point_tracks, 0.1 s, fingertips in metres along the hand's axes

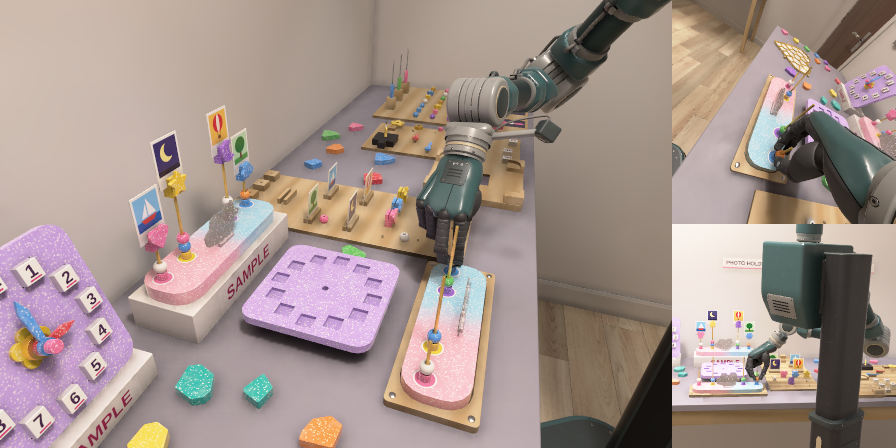R 175 43 665, 5 88 47, -51 43 -74, 7, tips 14 36 124, 24 57 126, 6 59 125, -10 43 56, -22 42 51. Base. Camera 1255, 1 -85 -52
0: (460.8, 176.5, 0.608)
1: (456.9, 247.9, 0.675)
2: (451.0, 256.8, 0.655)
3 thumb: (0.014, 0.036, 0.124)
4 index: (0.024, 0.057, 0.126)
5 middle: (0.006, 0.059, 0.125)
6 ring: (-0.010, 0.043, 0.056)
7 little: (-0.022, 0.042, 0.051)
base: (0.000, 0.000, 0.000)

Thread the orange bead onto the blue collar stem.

0: (460.7, 176.2, 0.608)
1: (456.0, 248.7, 0.673)
2: (451.7, 255.3, 0.658)
3 thumb: (0.014, 0.042, 0.123)
4 index: (0.023, 0.053, 0.124)
5 middle: (0.006, 0.055, 0.124)
7 little: (-0.021, 0.041, 0.051)
